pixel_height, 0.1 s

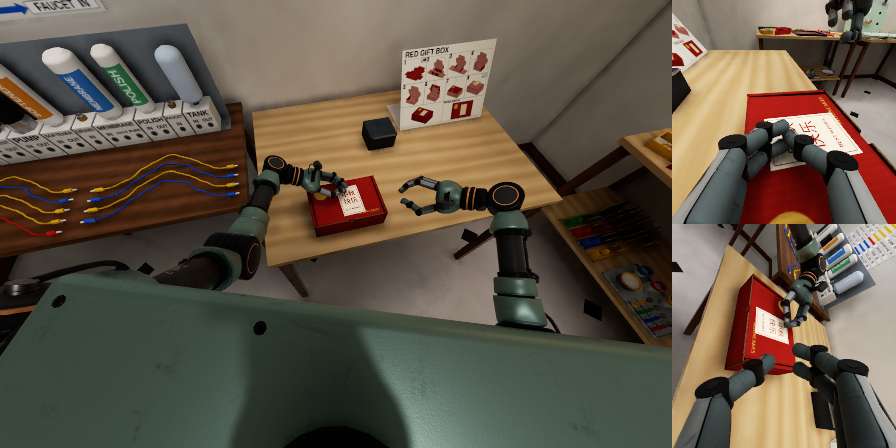R 205 546 380, -81 45 38, -14 -77 63, 18, tips 0 -18 145, 12 17 146, -12 17 146. L 21 635 473, 91 41 2, 2 0 -100, 0, tips 0 7 145, 12 -2 146, -12 -2 145. Base. Camera 738, 0 89 46, 100 0 0

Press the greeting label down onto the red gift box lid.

R405194192500500500501t500500500i500500500m500499500 L344192109500500500500t500498499i500502499m500501500 B500500500
